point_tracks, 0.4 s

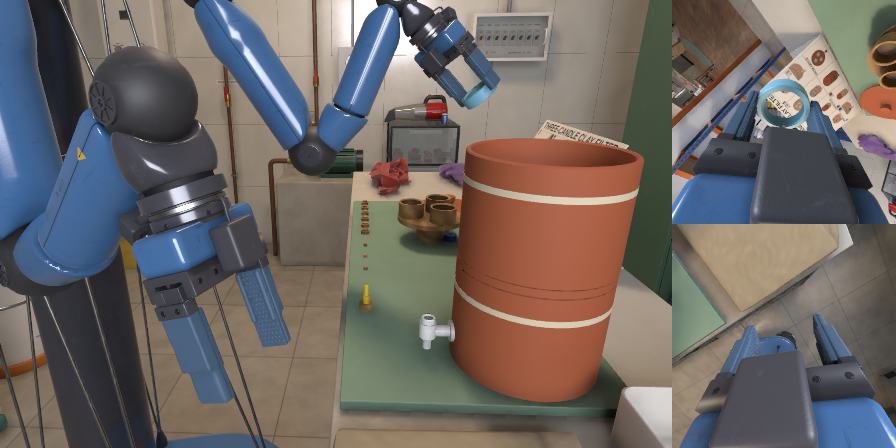R -76 112 389, 31 94 15, -41 28 -87, 75. L 261 -249 855, 69 70 19, -41 17 89, 67. Base. Camera 1223, -1 -94 -33
0: (193.6, 222.4, 0.370)
1: (274.5, 328.8, 0.430)
2: (207.8, 389.1, 0.347)
10: (433.7, 38.8, 0.833)
11: (460.4, 98.4, 0.894)
12: (492.6, 78.2, 0.816)
base: (0.000, 0.000, 0.000)

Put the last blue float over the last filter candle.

0: (193.6, 222.5, 0.370)
1: (274.5, 328.9, 0.430)
2: (207.9, 389.3, 0.347)
10: (457.1, 26.8, 0.753)
11: (488.9, 93.4, 0.802)
12: (519.2, 72.5, 0.722)
